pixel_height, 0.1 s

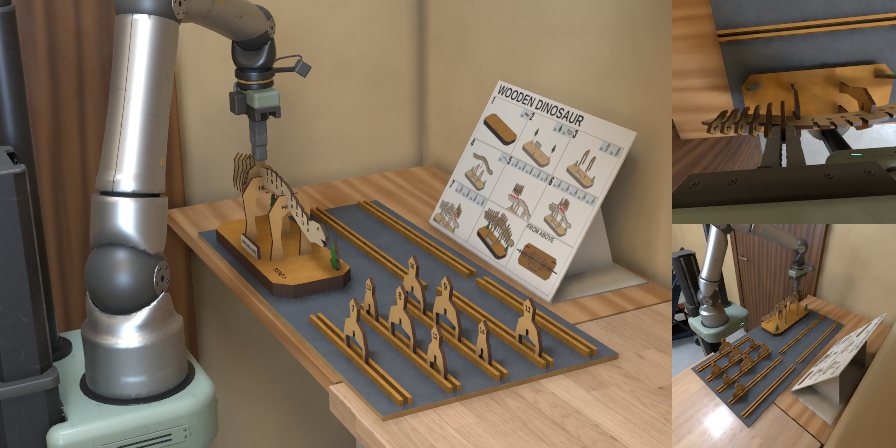R -154 562 1909, 0 100 0, 42 0 -91, 5. Base. Camera 750, -1 34 94, 100 3 0

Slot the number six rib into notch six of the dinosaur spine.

R258153185500500500495 B500500500
